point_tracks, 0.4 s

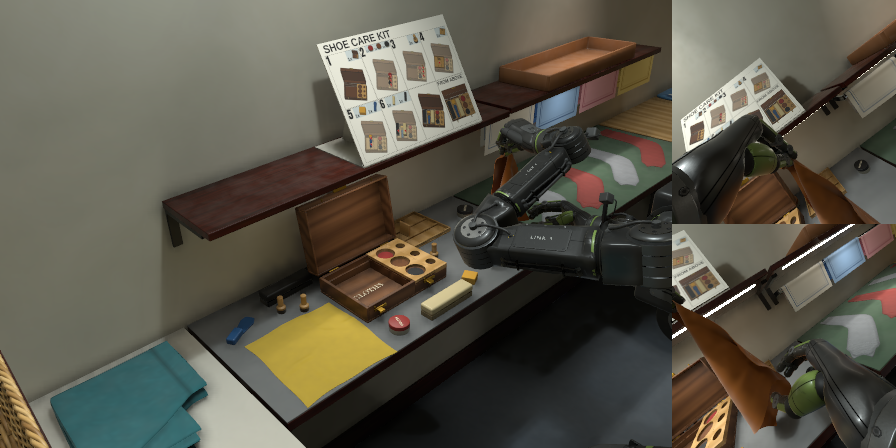R 513 -12 1569, -92 20 34, 15 -61 78, 30, tips 15 24 124, 24 70 125, 7 70 125, -10 40 66, -21 39 59. L 418 -180 1484, -24 41 88, 40 87 -29, 0, tips 15 -44 125, 26 -47 125, 6 -49 126, -10 -43 56, -22 -42 51. Base. Camera 913, -6 -87 -48
0: (582.7, 208.7, 1.528)
1: (534.5, 224.2, 1.549)
2: (532.6, 212.6, 1.588)
3: (0.015, 0.024, 0.124)
4: (0.024, 0.070, 0.125)
5: (0.007, 0.070, 0.125)
6: (-0.010, 0.040, 0.066)
7: (-0.021, 0.039, 0.059)
10: (531.9, 122.1, 1.379)
11: (508.1, 152.8, 1.481)
12: (504.1, 146.0, 1.487)
13: (0.015, -0.044, 0.125)
14: (0.026, -0.047, 0.125)
15: (0.006, -0.049, 0.126)
16: (-0.010, -0.043, 0.056)
17: (-0.022, -0.042, 0.051)
base: (0.000, 0.000, 0.000)

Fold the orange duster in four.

0: (575.8, 209.3, 1.533)
1: (527.9, 224.7, 1.553)
2: (526.1, 213.0, 1.593)
5: (0.006, 0.070, 0.125)
6: (-0.010, 0.041, 0.066)
7: (-0.021, 0.039, 0.058)
10: (531.9, 122.1, 1.379)
11: (508.1, 152.9, 1.481)
12: (504.1, 146.1, 1.487)
13: (0.018, -0.071, 0.113)
14: (0.020, -0.037, 0.120)
15: (0.005, -0.036, 0.119)
16: (-0.011, -0.044, 0.055)
17: (-0.021, -0.041, 0.052)
